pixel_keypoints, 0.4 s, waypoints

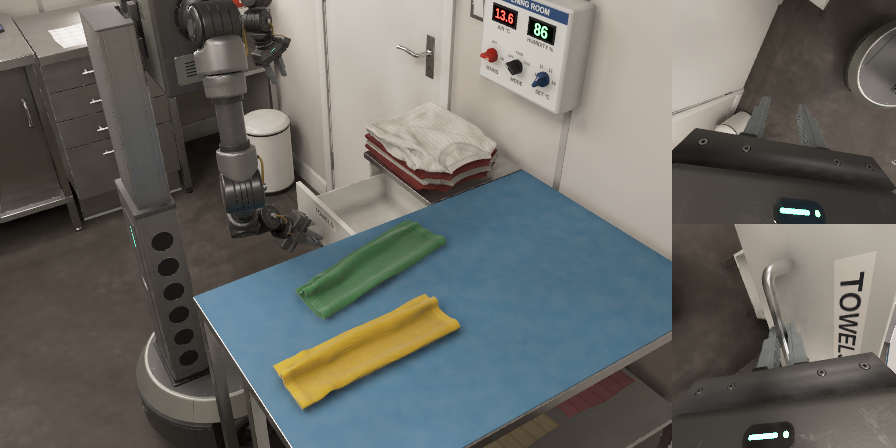R -57 45 2117, 69 27 67, 52 -83 -19, 12. L -193 -494 2405, 27 71 65, -63 64 -44, 38. Base. Camera 1959, -4 -81 -58

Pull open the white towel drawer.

R449506499477526499480518500 L430233500436286500448272500
